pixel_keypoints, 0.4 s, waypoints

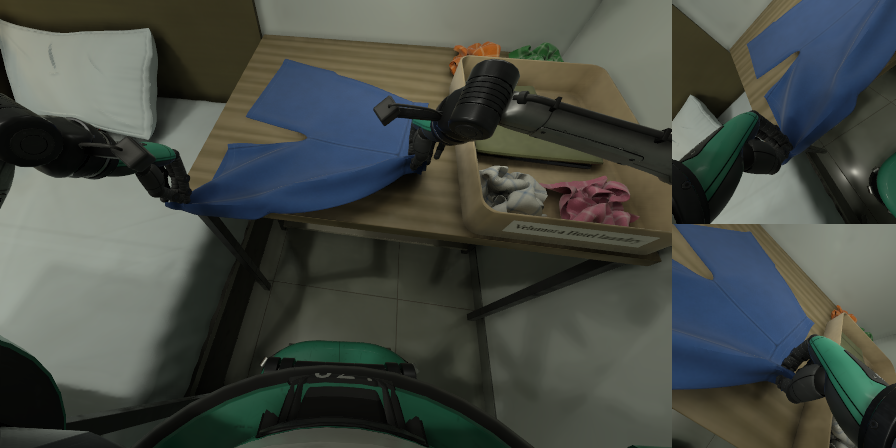R 152 -119 511, 0 54 84, 4 -84 54, 2, tips 15 43 122, 17 60 125, 4 59 125, -12 54 122, -28 56 109. L -274 -41 453, -3 64 77, -19 75 -63, 0, tips 16 -53 119, 21 -57 126, 4 -50 124, -12 -48 122, -28 -50 109. Base. Head 2 52. Camera 1252, -1 -49 -87

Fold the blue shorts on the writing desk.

R591321479574413482573404477t505528484i502480492m500492496r500501500l500501500 L293373446325482436333470441t504480487i499523490m501506497r500499500l500499500 B500500500
